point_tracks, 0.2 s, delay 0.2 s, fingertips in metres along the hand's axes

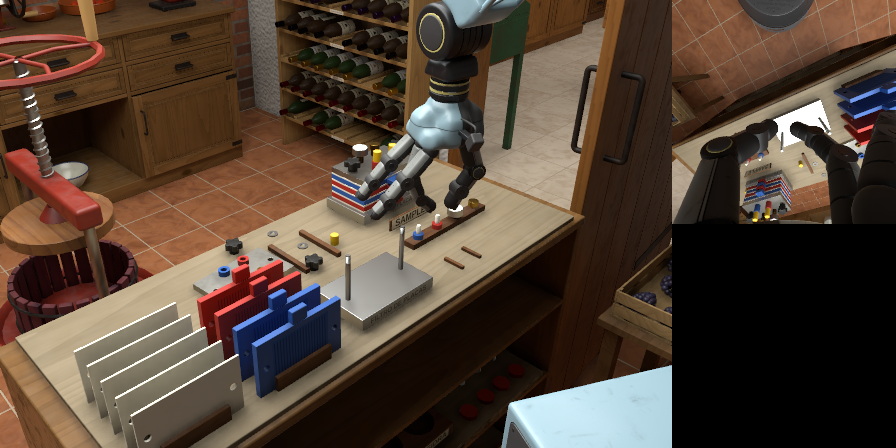R 172 -42 1097, 1 86 51, -96 14 -22, 15, tips 0 -20 176, 30 122 160, 0 18 178, -30 125 157. Base. Camera 810, -1 -86 -51
0: (444.9, 129.5, 1.036)
1: (449.4, 195.9, 1.101)
2: (429.8, 198.8, 1.093)
3 thumb: (0.000, -0.020, 0.176)
4 index: (0.030, 0.122, 0.160)
5 middle: (0.000, 0.018, 0.178)
6 ring: (-0.030, 0.125, 0.157)
base: (0.000, 0.000, 0.000)

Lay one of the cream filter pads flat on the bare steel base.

0: (445.2, 129.5, 1.035)
1: (449.7, 195.9, 1.100)
2: (429.8, 198.8, 1.092)
4 index: (0.030, 0.126, 0.156)
base: (0.011, 0.001, 0.214)
